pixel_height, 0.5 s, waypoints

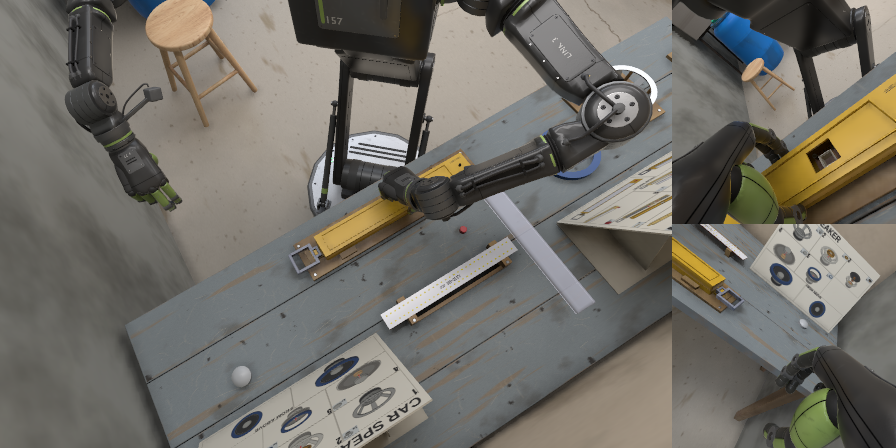R -424 795 405, 1 100 0, 50 0 -87, 42, tips 15 18 124, 23 75 125, 6 75 125, -10 41 66, -21 39 60. L 76 911 422, -3 100 -3, 50 -1 -86, 49, tips 15 -13 124, 23 -78 125, 7 -78 124, -10 -43 56, -22 -41 51. Base. Camera 951, -8 93 37, 100 8 0

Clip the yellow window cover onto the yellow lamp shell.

R168191156500500500500t500500500i500500500r500500500l500500500 L402197044501500499485t504454485i498522496m499522494r500500500l501500501 B500500500
